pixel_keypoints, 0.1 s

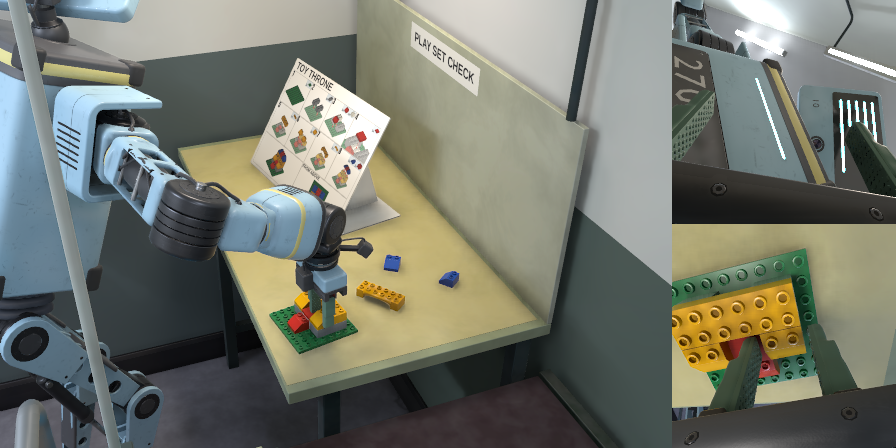R -27 168 1471, 0 84 55, 50 47 -73, 40. L -527 -234 1743, 58 -16 -80, 12 -95 28, 110. Base. Camera 987, 0 -84 -54

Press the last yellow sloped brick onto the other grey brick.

R484555500475615503495648496 L248363500
